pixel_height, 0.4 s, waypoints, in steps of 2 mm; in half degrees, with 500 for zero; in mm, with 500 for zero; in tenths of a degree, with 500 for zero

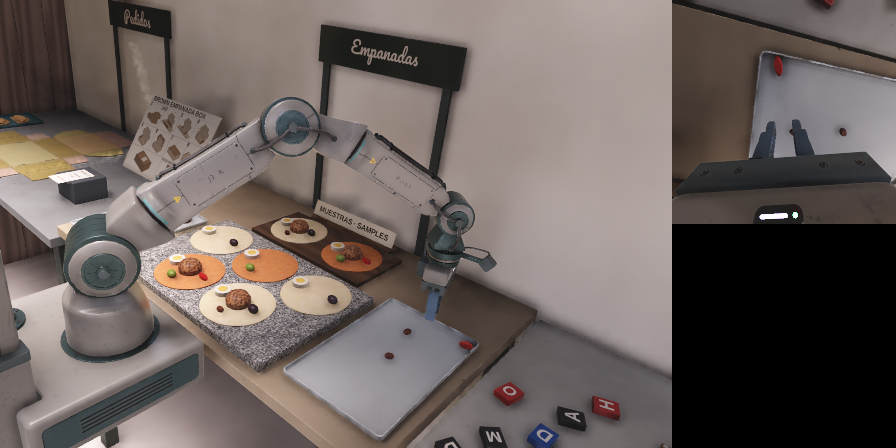R 256 601 907, -1 100 -1, -41 -1 -91, 23. Base. Camera 1489, 4 42 91, 100 -9 0

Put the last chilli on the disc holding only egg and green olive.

R466328436500494500500 B500500500
